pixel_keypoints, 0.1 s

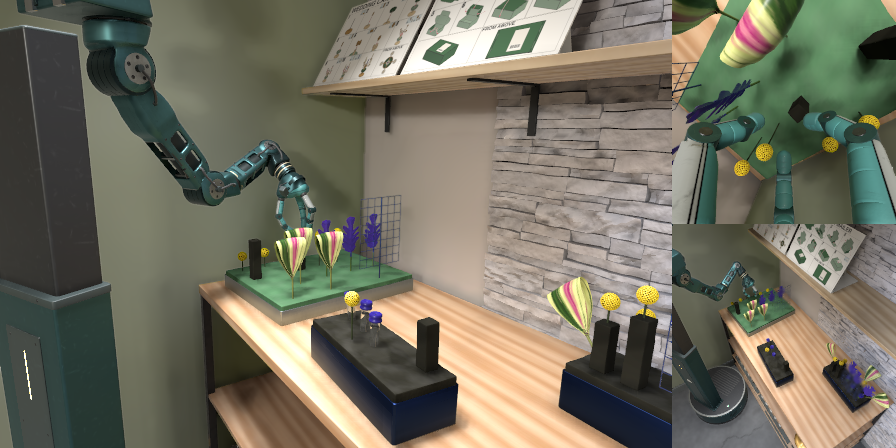R -106 6 1383, 20 96 17, -75 4 66, 50, tips 0 -33 153, 29 17 153, -29 17 153. Base. Camera 489, 1 -98 -21

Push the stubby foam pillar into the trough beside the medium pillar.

R455458511471516511455516511t500500500i500500500m500500500 B500500500
